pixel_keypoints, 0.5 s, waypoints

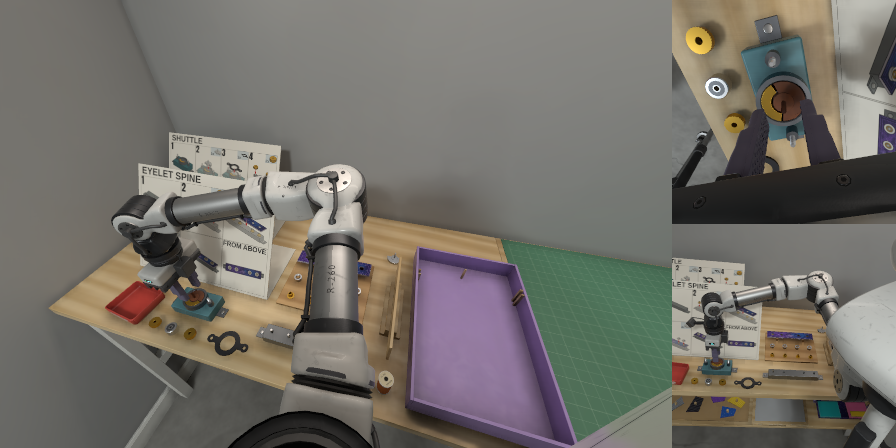R -353 156 603, 0 75 66, 27 -64 72, 30. Base. Camera 590, 0 -76 -65

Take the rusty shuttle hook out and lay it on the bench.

R335556526351613530362593516 B500500500
